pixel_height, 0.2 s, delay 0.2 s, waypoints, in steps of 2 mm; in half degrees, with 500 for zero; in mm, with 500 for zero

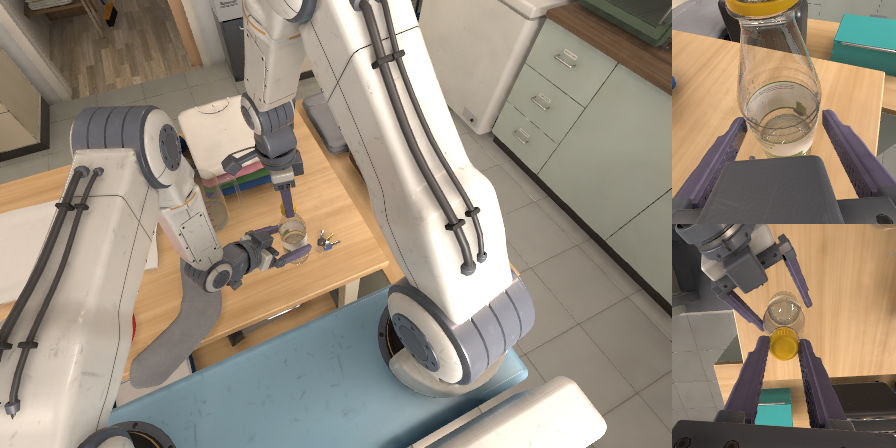R -101 583 433, 1 100 0, -27 0 96, 30. L -105 714 430, 53 57 63, 76 0 -64, 80. Camera 1661, 0 83 55, 100 0 0

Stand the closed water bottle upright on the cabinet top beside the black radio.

R288199545500500500470 L278244485500498500500
